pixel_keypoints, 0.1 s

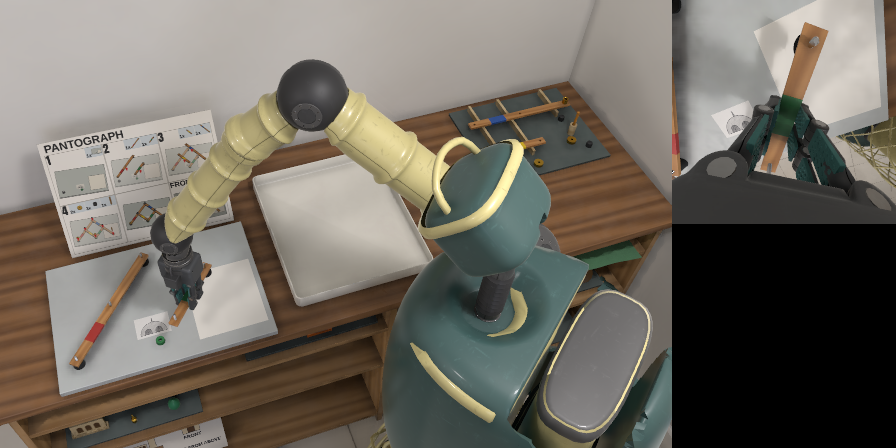R -338 163 1663, -1 62 78, 94 26 -20, 21. Base. Camera 1497, 1 -63 -78

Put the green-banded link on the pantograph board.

R342575500344616499356622501 B500500500
